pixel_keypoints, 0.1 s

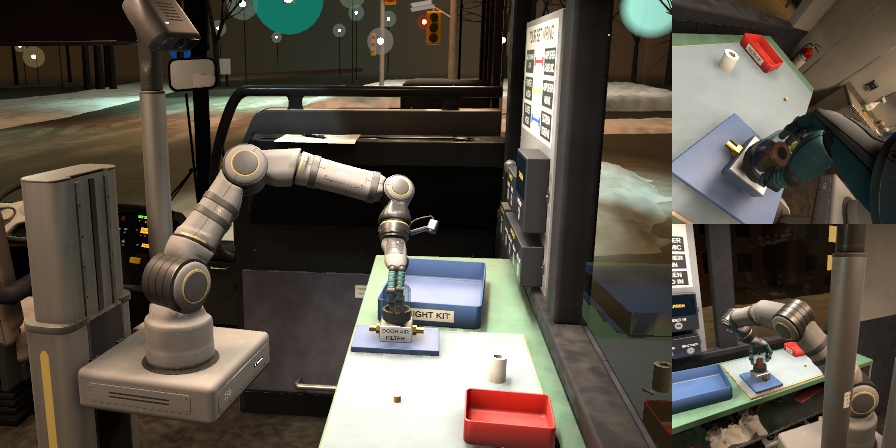R 121 145 1409, 0 98 22, -16 22 -96, 50, tips 12 6 105, 18 69 105, 4 69 106. Base. Camera 1424, 0 -97 -22

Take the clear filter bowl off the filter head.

R561520500556602494564613506t502513499i499491499m500496499 B500500500
